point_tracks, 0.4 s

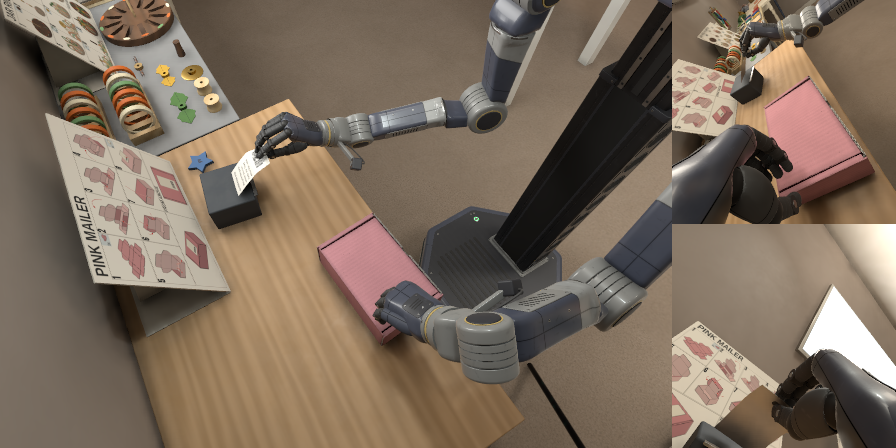R -160 -154 878, -88 46 14, -32 -36 -88, 0, tips 15 41 124, 21 52 125, 4 51 125, -13 47 121, -28 49 109. L 128 162 708, 5 48 88, 65 65 -39, 24, tips 16 -27 124, 21 -66 125, 4 -66 125, -12 -67 122, -28 -69 110. Base. Camera 832, -5 -48 -87
0: (309.3, 125.5, 0.862)
1: (264.0, 154.9, 0.887)
2: (259.6, 150.3, 0.870)
3: (0.015, 0.041, 0.124)
4: (0.021, 0.052, 0.125)
5: (0.004, 0.051, 0.125)
6: (-0.013, 0.047, 0.121)
7: (-0.028, 0.049, 0.109)
10: (416.3, 292.6, 0.603)
11: (416.6, 324.3, 0.699)
12: (398.7, 305.8, 0.717)
13: (0.016, -0.027, 0.124)
14: (0.021, -0.066, 0.125)
15: (0.004, -0.066, 0.125)
16: (-0.012, -0.067, 0.122)
17: (-0.028, -0.069, 0.110)
base: (0.000, 0.000, 0.000)

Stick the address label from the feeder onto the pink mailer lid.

0: (310.9, 117.5, 0.844)
1: (264.9, 147.9, 0.870)
2: (260.3, 143.1, 0.852)
3: (0.017, 0.059, 0.116)
4: (0.020, 0.042, 0.121)
5: (0.005, 0.045, 0.123)
6: (-0.012, 0.046, 0.121)
10: (416.4, 292.5, 0.603)
11: (416.7, 324.3, 0.699)
12: (398.7, 305.7, 0.717)
13: (0.015, -0.027, 0.124)
14: (0.021, -0.065, 0.125)
15: (0.004, -0.065, 0.125)
